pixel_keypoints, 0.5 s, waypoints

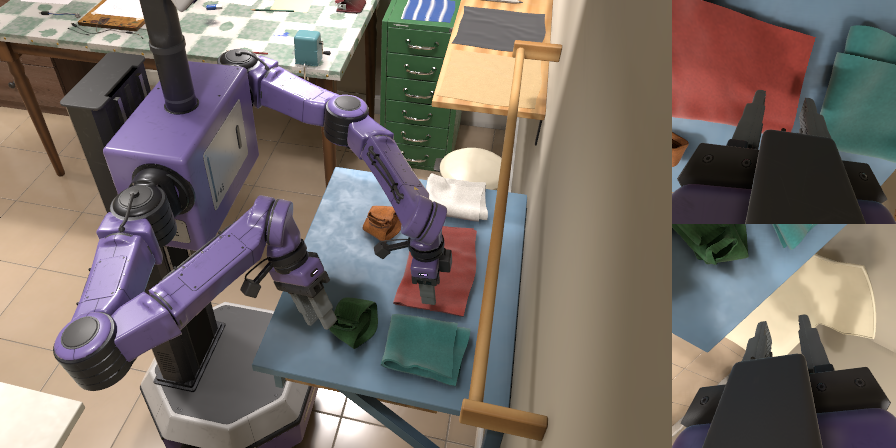R -29 168 1158, 38 83 41, 69 5 -72, 34. L 196 134 1336, 17 68 71, -26 73 -63, 42. Base. Camera 1865, -3 -72 -70

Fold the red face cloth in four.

R456558500 L587559516589631515594595515 B500500500
